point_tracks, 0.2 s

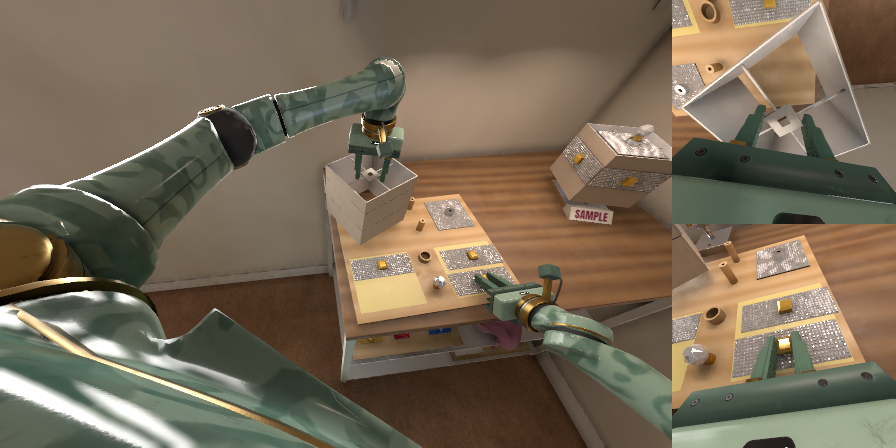R 366 133 596, -12 -27 96, 99 -13 9, 21. L 85 -121 604, 0 61 79, -98 -14 11, 50. Base. Camera 571, 0 -63 -77
0: (527.7, 306.7, 0.481)
1: (476.8, 278.7, 0.594)
2: (492.3, 276.3, 0.598)
10: (376.0, 129.7, 0.509)
11: (355.2, 172.3, 0.608)
12: (383.6, 175.7, 0.600)
base: (0.000, 0.000, 0.000)

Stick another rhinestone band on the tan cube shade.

0: (526.8, 307.6, 0.483)
1: (480.0, 279.2, 0.597)
2: (487.6, 278.0, 0.599)
10: (376.3, 129.3, 0.509)
11: (357.3, 173.0, 0.605)
12: (381.6, 174.5, 0.603)
